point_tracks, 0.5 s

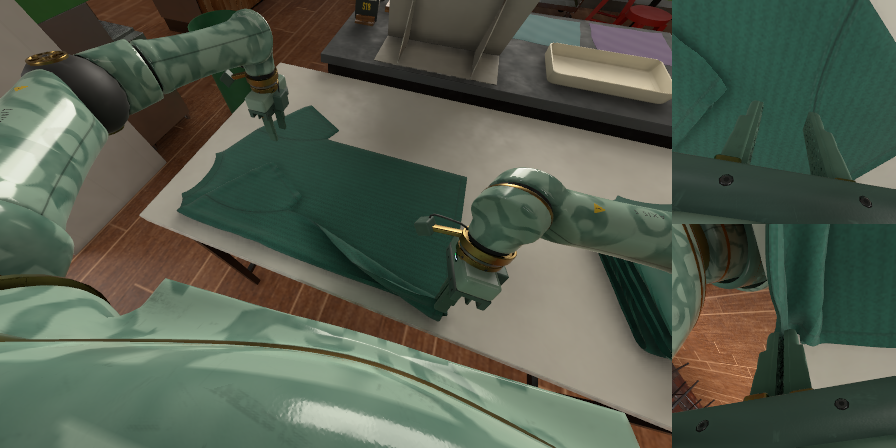R 191 141 402, -14 78 61, 32 -55 77, 3. L -160 -258 615, 1 46 89, 35 -83 43, 40. Base. Head 15 62. Camera 490, 0 -47 -88
0: (476.5, 255.1, 0.329)
1: (441.6, 306.6, 0.393)
2: (441.0, 296.2, 0.411)
10: (264.2, 85.1, 0.509)
11: (281.7, 122.3, 0.628)
12: (271.6, 136.4, 0.603)
base: (0.000, 0.000, 0.000)
head: (0.261, 1.084)

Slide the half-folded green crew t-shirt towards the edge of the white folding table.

0: (486.0, 228.5, 0.358)
1: (452.4, 283.5, 0.416)
2: (450.9, 274.0, 0.436)
head: (0.259, 1.083)
